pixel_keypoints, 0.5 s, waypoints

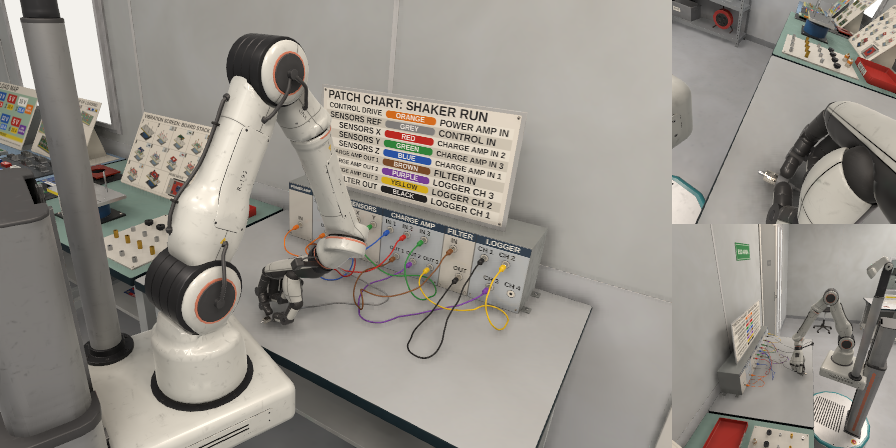R -151 226 1175, -25 94 24, -70 -35 62, 0, tips 25 53 154, 26 81 156, 10 62 92, -14 58 82, -30 58 75. Base. Camera 705, 3 -91 -41

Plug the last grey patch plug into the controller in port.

R457505533443569543441563546t501510495i502490495m500502497r499503497l500501498 B500500500
